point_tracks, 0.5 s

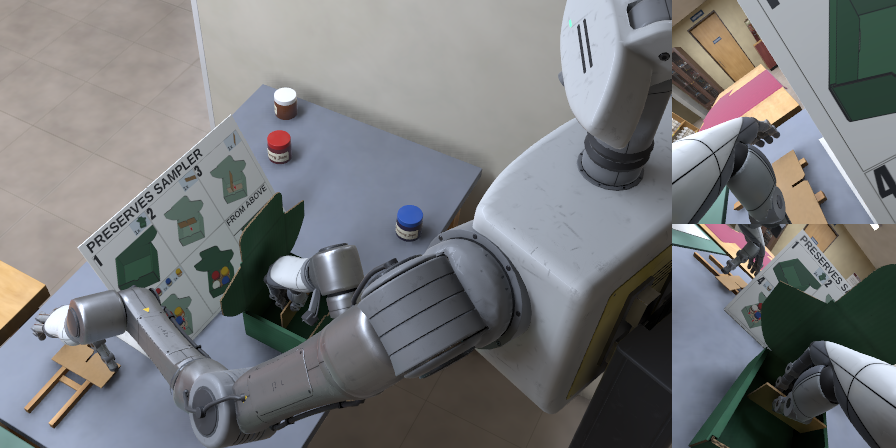R -87 151 1547, 4 54 84, -85 -42 32, 0, tips 17 42 135, 26 57 136, 7 59 135, -11 45 64. L -470 228 1515, 2 63 78, 87 38 -33, 104, tips 7 27 126, 25 -129 125, 7 -129 125, -11 -130 121. Base. Camera 1354, 0 -66 -76
0: (283.2, 270.9, 1.447)
1: (293.7, 304.3, 1.544)
2: (285.0, 299.5, 1.551)
3: (0.017, 0.042, 0.135)
4: (0.026, 0.057, 0.136)
5: (0.007, 0.059, 0.135)
6: (-0.011, 0.045, 0.064)
10: (65.6, 309.7, 1.422)
11: (109.2, 358.9, 1.495)
12: (58.8, 330.7, 1.536)
13: (0.007, 0.027, 0.126)
14: (0.025, -0.129, 0.125)
15: (0.007, -0.129, 0.125)
16: (-0.011, -0.130, 0.121)
base: (0.000, 0.000, 0.000)

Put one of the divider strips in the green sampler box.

0: (284.3, 282.7, 1.473)
1: (294.3, 314.8, 1.571)
2: (285.8, 310.0, 1.577)
3: (0.016, 0.046, 0.134)
4: (0.026, 0.055, 0.136)
5: (0.007, 0.058, 0.135)
6: (-0.011, 0.044, 0.067)
10: (65.6, 309.7, 1.422)
11: (109.2, 359.0, 1.495)
12: (58.8, 330.8, 1.536)
13: (0.007, 0.027, 0.125)
14: (0.025, -0.128, 0.125)
16: (-0.011, -0.129, 0.121)
